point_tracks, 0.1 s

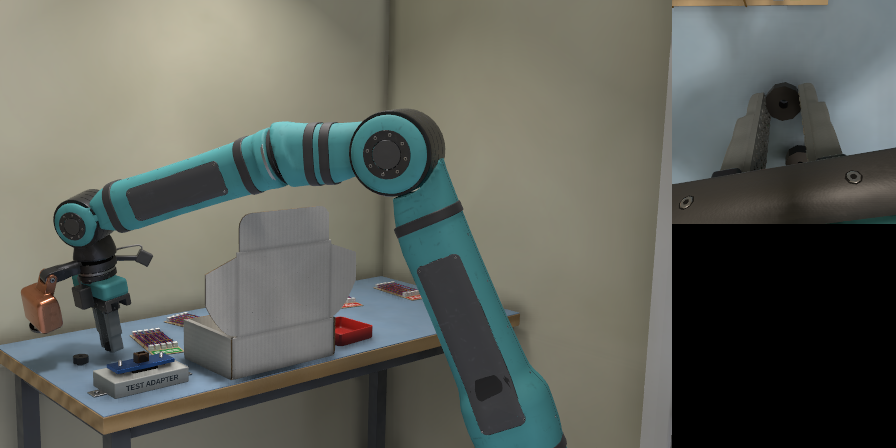R -389 203 1571, 12 95 28, 67 13 -73, 23. Camera 498, 2 -99 -17
0: (97.3, 275.6, 1.538)
1: (104.3, 337.7, 1.587)
2: (116.7, 343.3, 1.556)

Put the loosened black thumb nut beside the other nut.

0: (97.3, 281.3, 1.539)
1: (107.4, 344.7, 1.580)
2: (113.2, 347.4, 1.566)
